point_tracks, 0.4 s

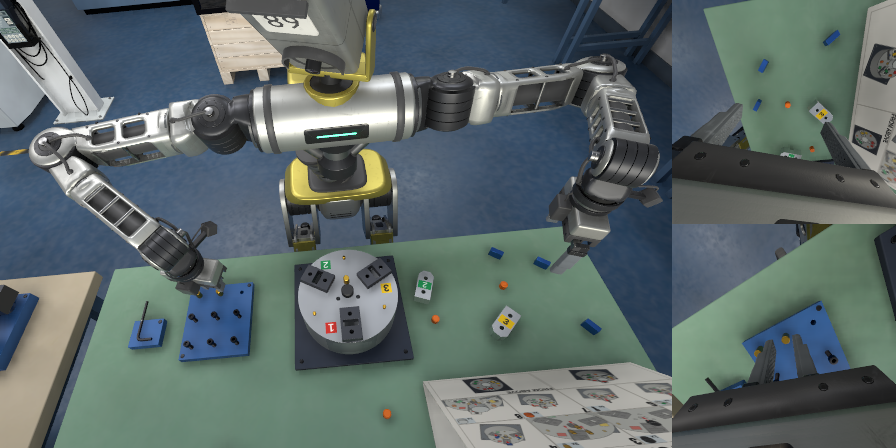R -279 139 772, 8 46 89, 98 12 -16, 25. L 424 34 656, 6 58 81, -28 79 -55, 110. Base. Camera 757, -6 -58 -81
0: (187.7, 265.8, 0.666)
1: (203.3, 282.6, 0.776)
2: (221.4, 285.6, 0.769)
10: (589.0, 200.8, 0.558)
11: (557.7, 269.5, 0.620)
12: (552.7, 214.3, 0.691)
base: (0.000, 0.000, 0.000)

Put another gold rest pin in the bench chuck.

0: (192.0, 270.1, 0.679)
1: (206.7, 286.0, 0.789)
2: (224.6, 288.9, 0.782)
10: (589.2, 200.9, 0.558)
11: (557.9, 269.6, 0.620)
12: (552.8, 214.4, 0.691)
